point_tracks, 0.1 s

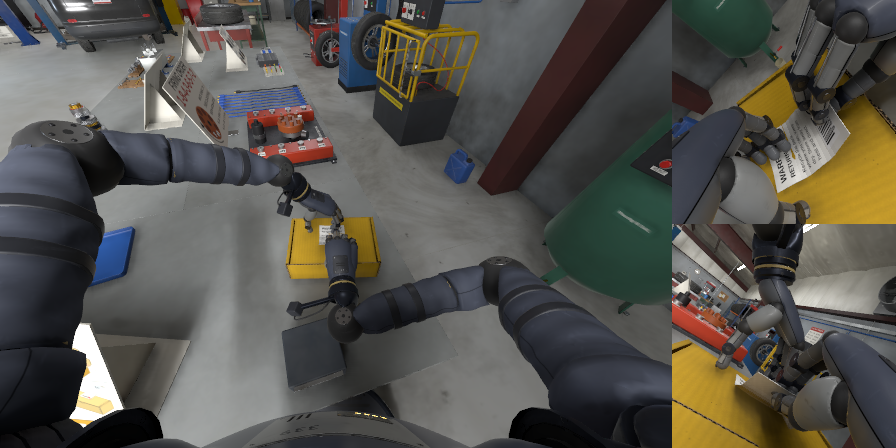R -9 56 609, -4 -17 98, -4 -98 -17, 0, tips 15 45 123, 21 55 125, 5 55 125, -11 44 118, -28 53 110. L -41 14 665, -6 66 75, -99 2 -10, 52, tips 15 -12 125, 21 -80 125, 4 -79 125, -13 -82 122, -27 -84 109. Base. Head 0 49. Camera 1410, 0 -66 -75
0: (333.5, 257.8, 0.491)
1: (331.9, 247.1, 0.610)
2: (331.7, 239.9, 0.607)
3: (0.015, 0.045, 0.123)
4: (0.021, 0.055, 0.125)
5: (0.005, 0.055, 0.125)
6: (-0.011, 0.044, 0.118)
7: (-0.028, 0.053, 0.110)
10: (322.2, 197.9, 0.575)
11: (309.1, 228.0, 0.662)
12: (333.4, 227.6, 0.669)
13: (0.015, -0.012, 0.125)
14: (0.021, -0.080, 0.125)
15: (0.004, -0.079, 0.125)
16: (-0.013, -0.082, 0.122)
17: (-0.027, -0.084, 0.109)
base: (0.000, 0.000, 0.000)
head: (-0.001, 0.856)

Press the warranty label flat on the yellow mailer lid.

0: (333.6, 257.4, 0.490)
1: (331.9, 246.7, 0.610)
2: (331.7, 239.5, 0.606)
3: (0.015, 0.043, 0.123)
4: (0.021, 0.058, 0.125)
5: (0.006, 0.058, 0.125)
6: (-0.011, 0.048, 0.119)
7: (-0.028, 0.056, 0.110)
10: (322.3, 200.9, 0.583)
11: (307.8, 230.2, 0.669)
12: (333.1, 230.1, 0.677)
14: (0.021, -0.082, 0.126)
15: (0.003, -0.084, 0.127)
head: (0.001, 0.856)
